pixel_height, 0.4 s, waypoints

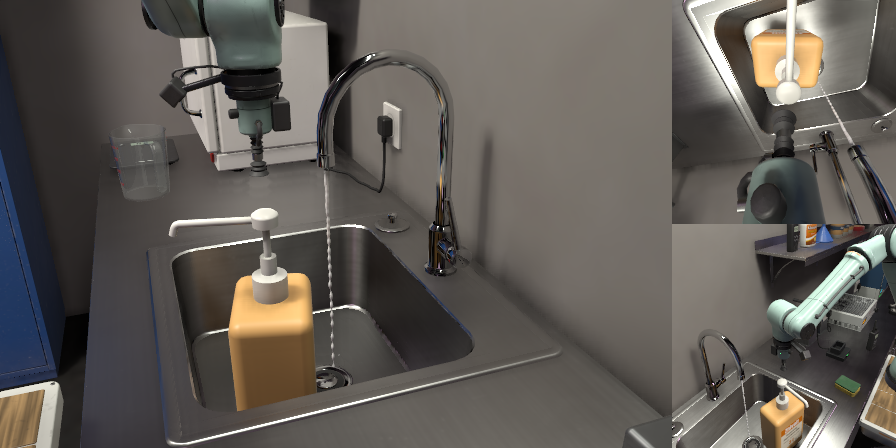R -103 248 735, 0 100 0, -31 0 95, 40. Camera 485, -1 40 92, 100 3 0

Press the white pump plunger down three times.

R259177231
